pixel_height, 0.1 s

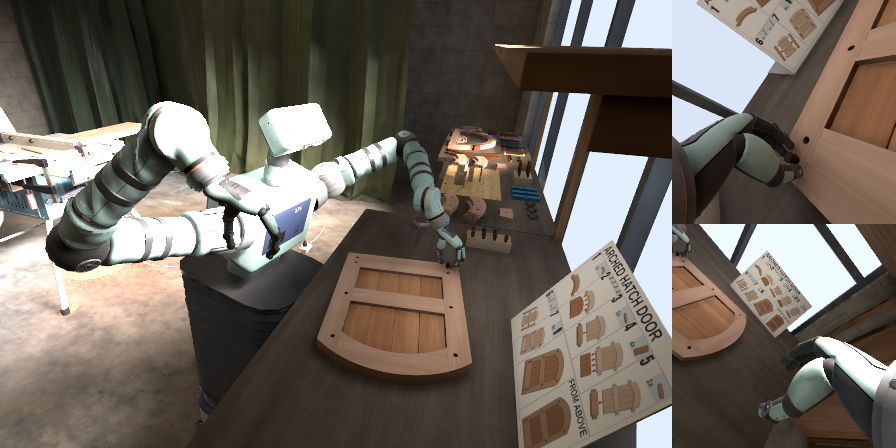R -130 295 536, 0 100 0, 96 0 -28, 59, tips 12 3 104, 18 75 105, 3 75 105. L 344 593 989, -1 100 3, -83 -3 56, 21, tips 12 -21 104, 20 -55 106, 5 -55 105. Base. Camera 641, 1 43 90, 100 -1 0

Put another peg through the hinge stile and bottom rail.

R250245346500500500499t500499500 L447262048500500500501t500499500i500499500m500499500 B500500500
